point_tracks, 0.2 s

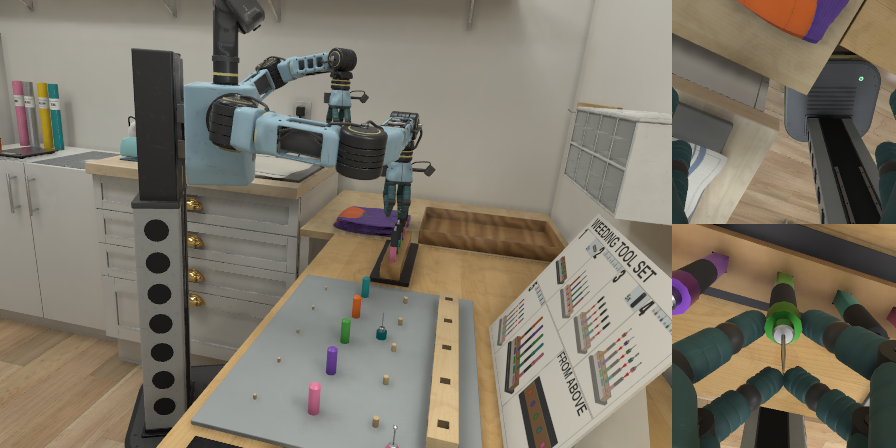R 153 -32 1231, -7 95 29, 6 30 -95, 17, tips 19 -16 131, 19 16 131, -19 7 128, -19 -8 128. L 4 -285 1493, -7 95 29, 21 30 -93, 112, tips 19 66 131, 19 -66 131, -19 -66 131, -19 66 131. Base. Camera 466, 6 -95 -29
0: (398.5, 164.9, 1.196)
1: (392.5, 208.7, 1.249)
2: (394.9, 212.5, 1.214)
3: (0.019, -0.016, 0.131)
4: (0.019, 0.016, 0.131)
5: (-0.019, 0.007, 0.128)
6: (-0.019, -0.008, 0.128)
10: (339.0, 93.3, 1.457)
11: (341.0, 135.4, 1.431)
12: (332.2, 130.2, 1.554)
13: (0.019, 0.066, 0.131)
14: (0.019, -0.066, 0.131)
15: (-0.019, -0.066, 0.131)
16: (-0.019, 0.066, 0.131)
base: (0.000, 0.000, 0.000)

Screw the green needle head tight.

0: (398.4, 165.1, 1.197)
1: (392.2, 208.6, 1.252)
2: (394.9, 213.0, 1.212)
3: (0.019, -0.019, 0.131)
4: (0.019, 0.019, 0.131)
5: (-0.019, 0.010, 0.128)
6: (-0.019, -0.011, 0.128)
10: (339.0, 93.3, 1.457)
11: (340.9, 135.4, 1.431)
12: (332.2, 130.2, 1.554)
